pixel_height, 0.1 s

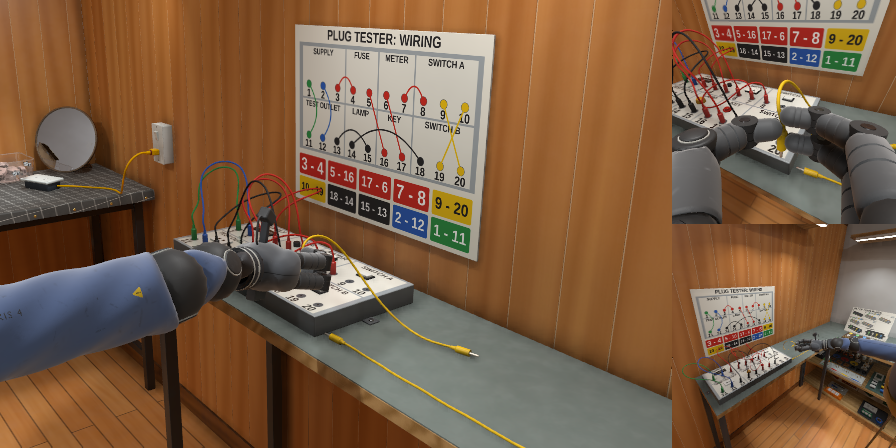R -46 401 1072, 42 26 87, 89 7 -45, 0, tips 0 -13 159, 15 5 160, -15 12 160. Base. Camera 546, 0 30 95, 100 -1 0

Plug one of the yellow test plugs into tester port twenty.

R310276112513482496501t500506496i500497498m500495497 B500500500
